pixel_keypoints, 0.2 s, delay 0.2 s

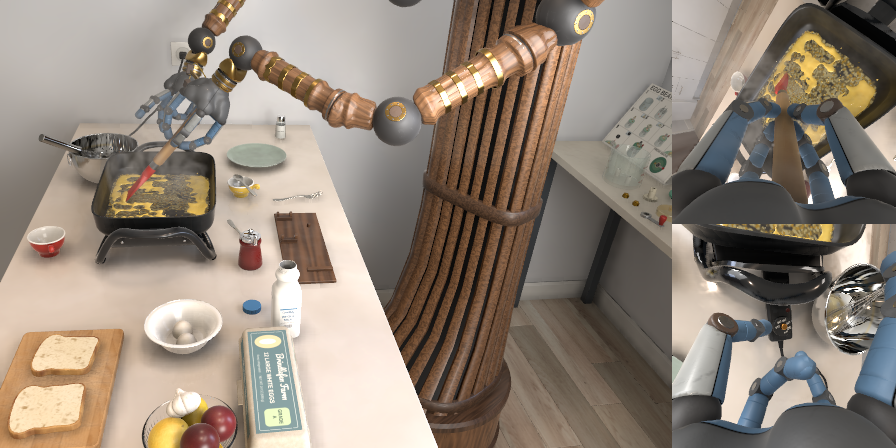R -500 -287 1870, -34 94 9, -81 -34 48, 55, tips 0 -37 179, 141 0 160, 0 38 178, 26 0 113. L -404 -218 1558, -66 70 28, -9 -44 89, 20, tips 0 20 178, 20 1 179, 0 -19 178, -19 0 178. Base. Camera 844, 8 -87 -49

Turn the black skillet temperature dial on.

R349303500345363501330354499i499500500m500500500r500500500 L362329481332378476331383484t498481489i470500481m500527483r527501483 B500500500
